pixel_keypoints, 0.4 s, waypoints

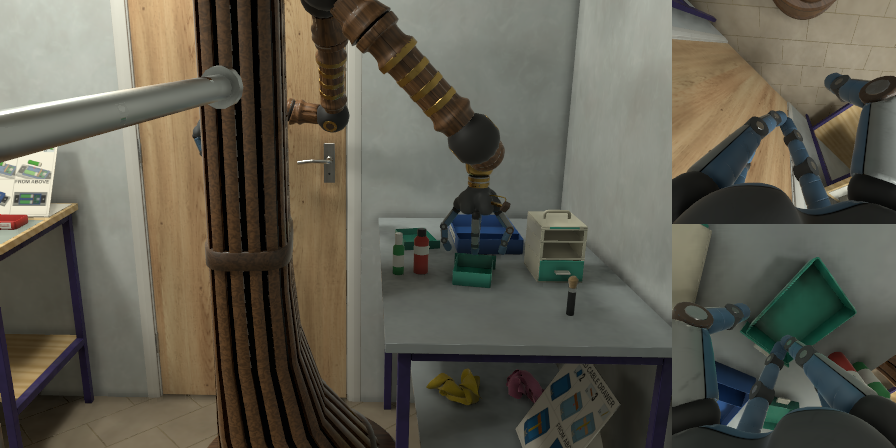R 399 66 1862, 1 96 28, -97 -7 25, 130, tips 0 -75 179, 7 0 182, 0 75 179, -6 0 182. L -410 -190 2194, 1 96 28, -1 28 -96, 150, tips 0 85 178, 8 0 181, 0 -85 179, -4 0 181. Base. Camera 1460, -1 -96 -28

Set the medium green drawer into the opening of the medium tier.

R639492506661555507613549505t500509500i501500497m500492500r497500497 L377362500374423502383408498t500501500i448500453m500500500r551500454 B500500500
